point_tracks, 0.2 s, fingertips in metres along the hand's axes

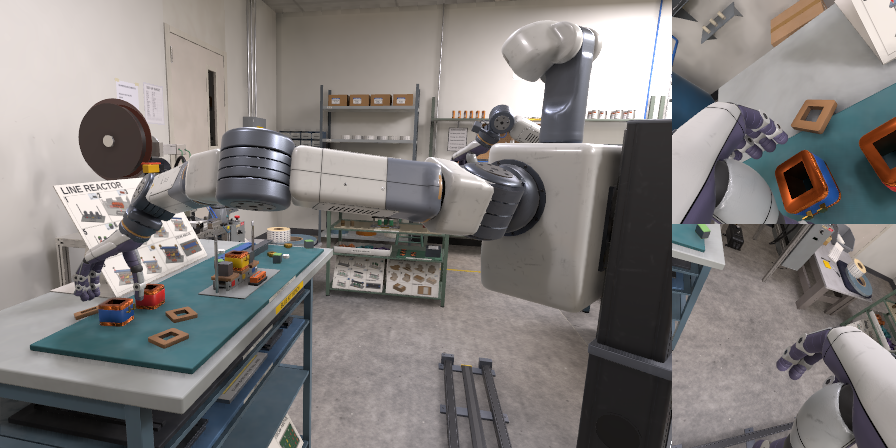R 400 -129 1325, -2 98 18, -66 -15 73, 66, tips 15 6 125, 24 87 126, 6 87 126, -9 40 66, -21 39 60. L -437 136 831, -2 98 18, 100 4 -7, 77, tips 15 -1 124, 21 -93 125, 4 -93 125, -12 -93 122, -28 -94 107. Base. Camera 1223, 2 -98 -18
0: (464.1, 143.6, 1.303)
1: (473.6, 183.3, 1.294)
2: (449.5, 181.1, 1.357)
3 thumb: (0.015, 0.006, 0.125)
4 index: (0.024, 0.087, 0.126)
5 middle: (0.006, 0.087, 0.126)
6 ring: (-0.009, 0.040, 0.066)
7 little: (-0.021, 0.039, 0.060)
10: (110.7, 232.4, 0.810)
11: (138.6, 292.8, 0.828)
12: (91.8, 290.4, 0.835)
13 thumb: (0.015, -0.001, 0.124)
14 index: (0.021, -0.093, 0.125)
15 middle: (0.004, -0.093, 0.125)
16 ring: (-0.012, -0.093, 0.122)
17 little: (-0.028, -0.094, 0.107)
base: (0.000, 0.000, 0.000)

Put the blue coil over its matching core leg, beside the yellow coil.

0: (464.0, 143.7, 1.303)
1: (473.5, 183.3, 1.293)
2: (449.4, 181.2, 1.357)
4 index: (0.024, 0.088, 0.126)
6 ring: (-0.010, 0.040, 0.065)
7 little: (-0.021, 0.039, 0.059)
10: (110.9, 241.6, 0.812)
11: (138.8, 301.5, 0.830)
12: (91.8, 299.1, 0.837)
13 thumb: (0.015, 0.000, 0.125)
15 middle: (0.004, -0.094, 0.126)
